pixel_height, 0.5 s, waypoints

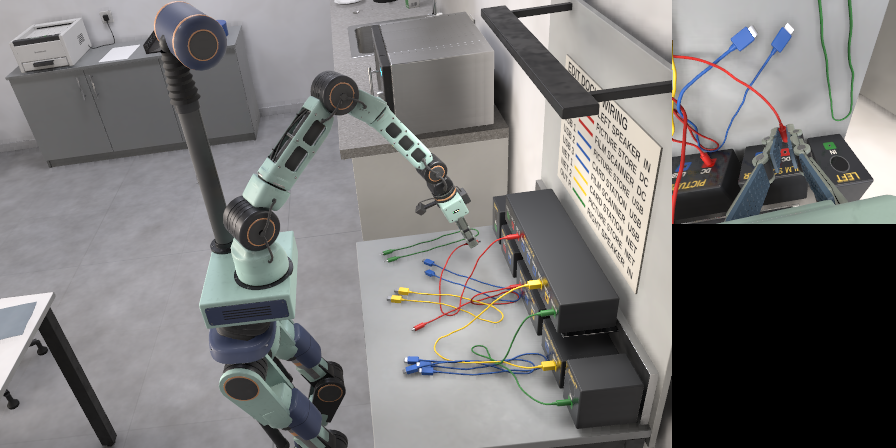R 243 1076 1455, 36 93 9, -20 -1 98, 11. Base. Camera 1160, -8 55 83, 99 13 0

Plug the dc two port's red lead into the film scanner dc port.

R483243060499522499489 B500500500
